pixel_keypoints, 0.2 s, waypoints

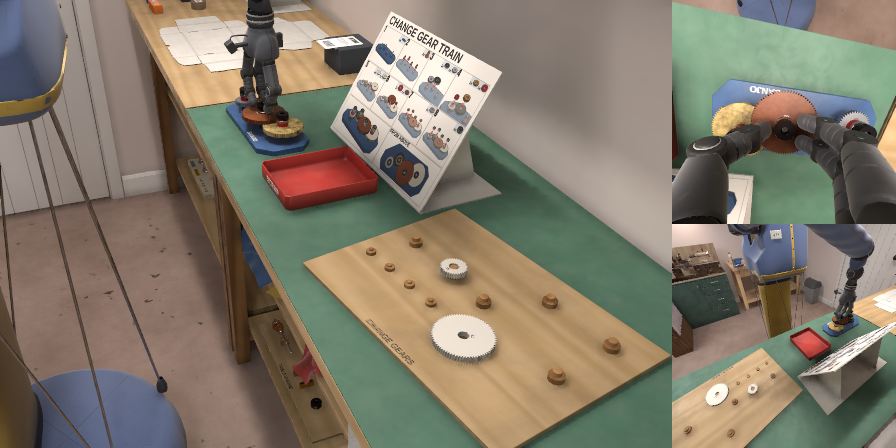R -167 -284 1607, -2 83 55, -48 -49 73, 32, tips 0 -28 177, 15 26 178, -15 26 178. Base. Camera 1571, 1 -84 -54

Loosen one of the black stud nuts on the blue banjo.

R424240499427323496426308503t500500500i500500500m500500500 B500500500
